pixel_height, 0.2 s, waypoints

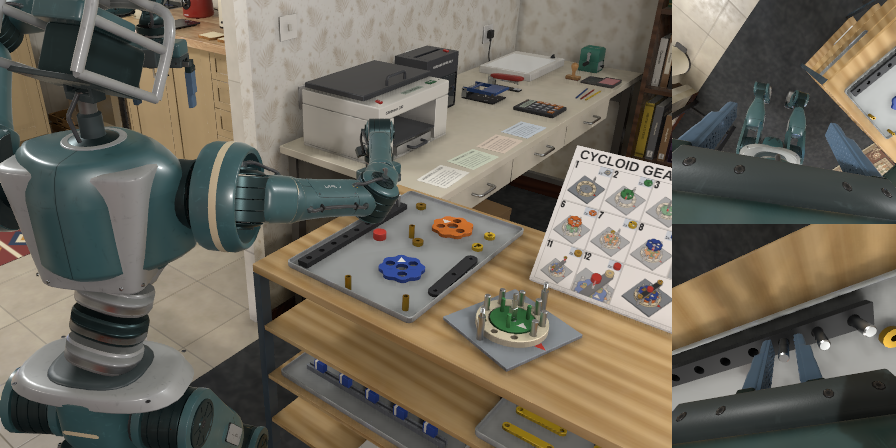R 96 745 1452, 0 100 -1, 74 1 67, 26. L -358 408 1310, 0 100 0, 98 0 -19, 110. Base. Camera 780, -1 47 88, 100 1 0

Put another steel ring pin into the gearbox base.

R377211035500500500474 L163099372 B500500500
